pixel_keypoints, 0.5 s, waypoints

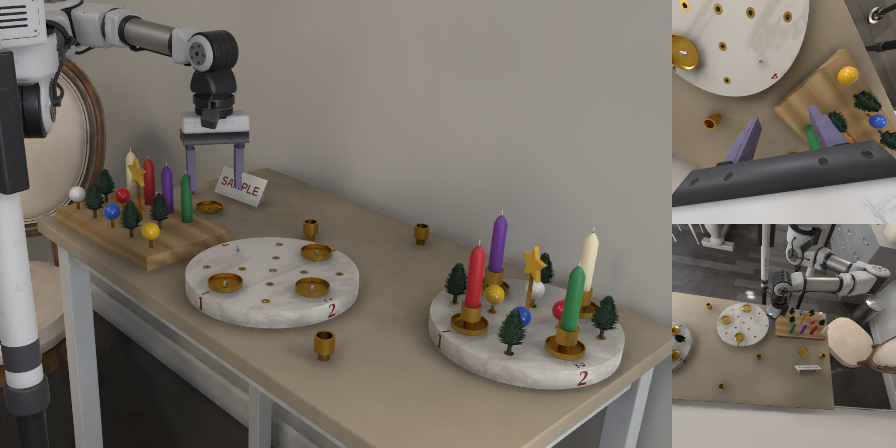R -209 -73 1358, -4 93 36, -96 7 -28, 67. Base. Camera 575, 5 -93 -37

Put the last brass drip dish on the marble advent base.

R374284573391373585358386558 B500500500
